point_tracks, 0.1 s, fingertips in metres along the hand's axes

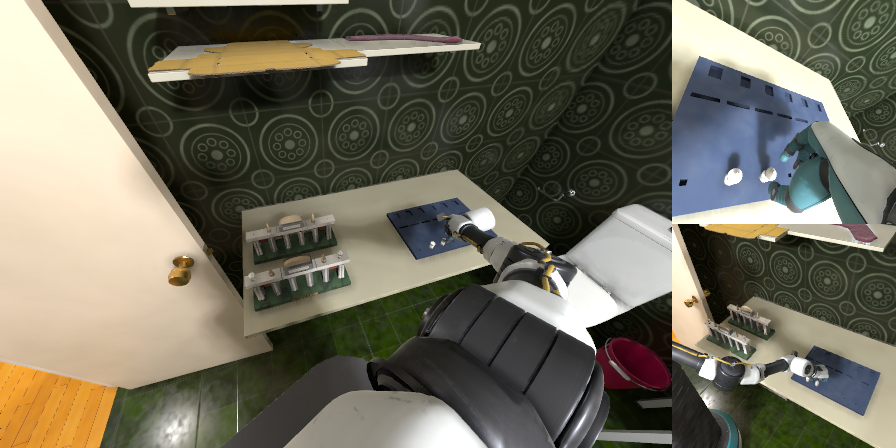R 456 48 918, 0 69 72, 22 -70 67, 18, tips 15 24 124, 15 70 125, 6 43 74, -10 40 66, -21 39 59. Base. Head -38 46. Camera 764, 0 -69 -72
0: (458.0, 213.5, 0.831)
1: (446.7, 238.1, 0.905)
2: (445.7, 231.3, 0.930)
3 thumb: (0.015, 0.024, 0.124)
4 index: (0.015, 0.070, 0.125)
5 middle: (0.006, 0.043, 0.074)
6 ring: (-0.010, 0.040, 0.066)
7 little: (-0.021, 0.039, 0.059)
base: (0.000, 0.000, 0.000)
head: (-0.664, 0.800)

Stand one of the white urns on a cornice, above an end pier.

0: (455.6, 217.1, 0.846)
1: (445.0, 241.0, 0.920)
2: (444.0, 234.2, 0.946)
7 little: (-0.022, 0.039, 0.060)
